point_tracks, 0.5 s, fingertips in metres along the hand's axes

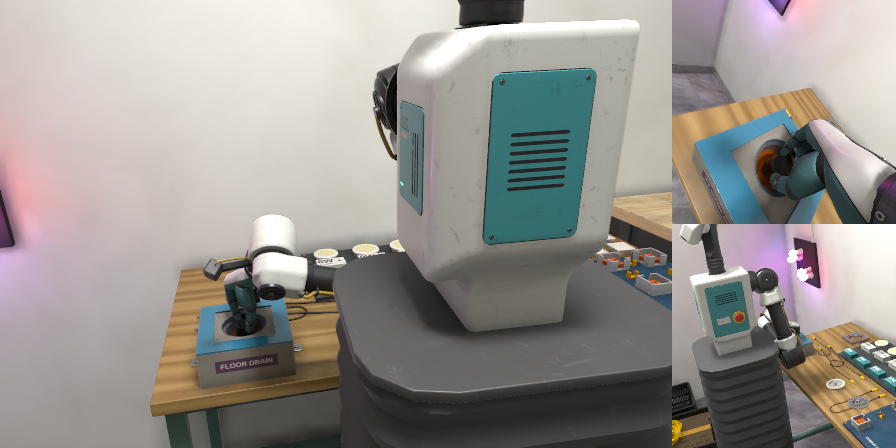R -176 186 944, 2 93 36, -63 -26 73, 15, tips 15 26 125, 15 69 125, 7 44 70, -10 40 62, -22 39 56. Base. Camera 1384, -4 -94 -34
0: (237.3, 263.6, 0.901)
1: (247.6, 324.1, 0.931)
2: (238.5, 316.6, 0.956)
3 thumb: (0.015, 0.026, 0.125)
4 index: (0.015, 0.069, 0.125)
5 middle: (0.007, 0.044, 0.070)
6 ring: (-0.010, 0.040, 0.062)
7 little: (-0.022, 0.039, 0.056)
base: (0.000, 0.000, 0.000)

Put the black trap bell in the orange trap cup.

0: (238.9, 276.0, 0.910)
1: (246.9, 333.9, 0.945)
2: (241.7, 329.4, 0.960)
3 thumb: (0.015, 0.029, 0.124)
4 index: (0.016, 0.065, 0.125)
6 ring: (-0.010, 0.041, 0.062)
7 little: (-0.021, 0.039, 0.056)
